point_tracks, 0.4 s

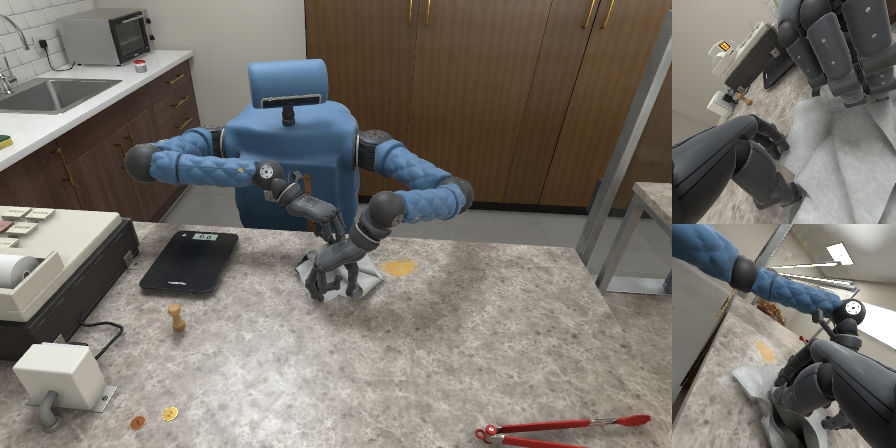R -5 44 1022, 32 88 36, 79 -4 -61, 0, tips 17 44 121, 24 57 124, 6 54 123, -14 43 57. L -3 144 922, 2 90 44, 100 -6 6, 48, tips 17 -15 124, 27 -81 124, 6 -78 125, -13 -40 67. Camera 1552, 0 -83 -56
0: (316.0, 196.2, 0.979)
1: (329.6, 241.4, 1.028)
2: (336.2, 241.3, 1.016)
3: (0.017, 0.044, 0.121)
4: (0.024, 0.057, 0.124)
5: (0.006, 0.054, 0.123)
6: (-0.014, 0.043, 0.057)
10: (332.1, 240.9, 0.869)
11: (349.2, 288.9, 0.924)
12: (317.8, 291.0, 0.920)
13: (0.017, -0.015, 0.124)
14: (0.027, -0.081, 0.124)
15: (0.006, -0.078, 0.125)
16: (-0.013, -0.040, 0.067)

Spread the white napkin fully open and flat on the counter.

0: (316.0, 196.1, 0.979)
1: (329.6, 241.4, 1.028)
2: (336.2, 241.2, 1.016)
3: (0.020, 0.065, 0.111)
4: (0.023, 0.044, 0.119)
5: (0.006, 0.044, 0.119)
6: (-0.013, 0.042, 0.057)
10: (328.2, 244.4, 0.867)
11: (349.9, 290.4, 0.927)
12: (312.0, 295.8, 0.915)
13: (0.017, -0.010, 0.124)
14: (0.028, -0.094, 0.124)
15: (0.006, -0.084, 0.125)
